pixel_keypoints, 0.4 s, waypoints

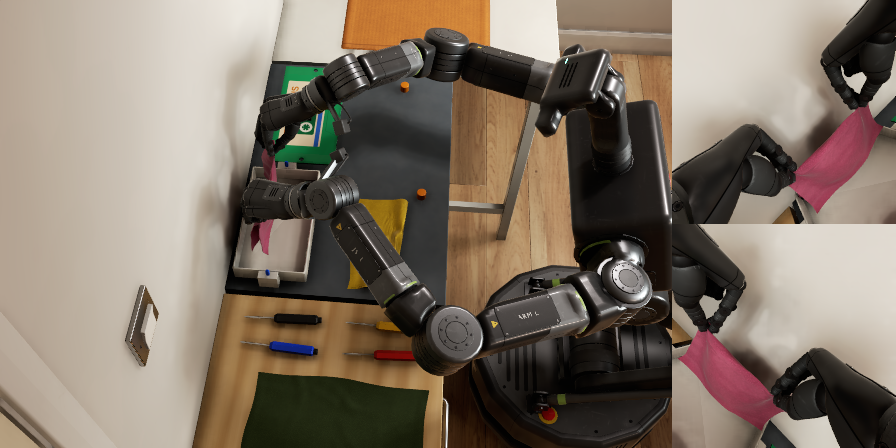R -130 -153 1587, -27 57 78, -95 -3 -31, 0, tips 15 39 125, 24 47 125, 7 47 125, -10 43 56, -22 42 51. L -146 -20 1501, -27 43 87, 90 44 6, 0, tips 15 -37 126, 25 -47 125, 6 -49 126, -10 -43 55, -22 -42 51. Base. Camera 1399, -4 -55 -84

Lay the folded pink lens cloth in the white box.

R433333509423392507414392507t501517494i497493497m499493496r500500500l501499501 L418447508411494507400486507t501481493i496507497m499509495r500500500l500500500 B500500500
